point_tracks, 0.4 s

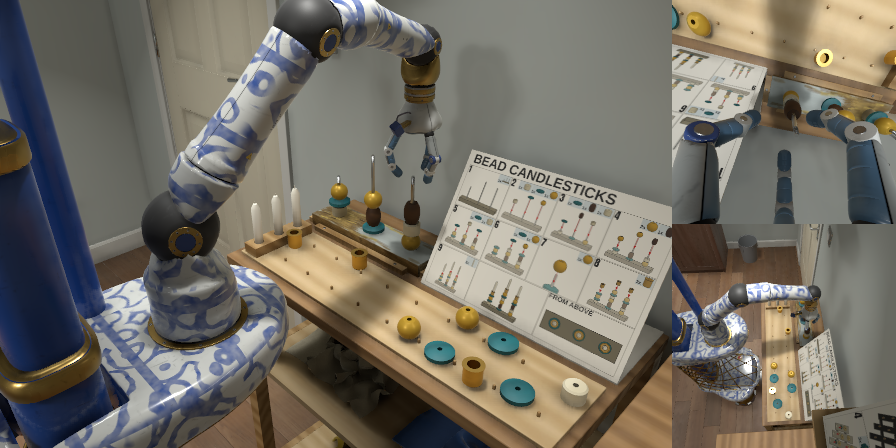R 168 -111 1156, 4 88 47, -43 -41 81, 58, tips 0 -38 147, 32 18 146, -32 19 146. Base. Camera 688, -4 -88 -47
0: (418.0, 112.9, 1.100)
1: (426.6, 175.9, 1.124)
2: (406.0, 163.3, 1.187)
3: (0.000, -0.038, 0.147)
4: (0.032, 0.018, 0.146)
5: (-0.032, 0.019, 0.146)
base: (0.000, 0.000, 0.000)

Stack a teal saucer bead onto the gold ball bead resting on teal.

0: (426.7, 143.0, 1.034)
1: (435.2, 210.4, 1.054)
2: (414.1, 193.0, 1.126)
3: (0.000, -0.040, 0.146)
4: (0.036, 0.021, 0.147)
5: (-0.035, 0.020, 0.147)
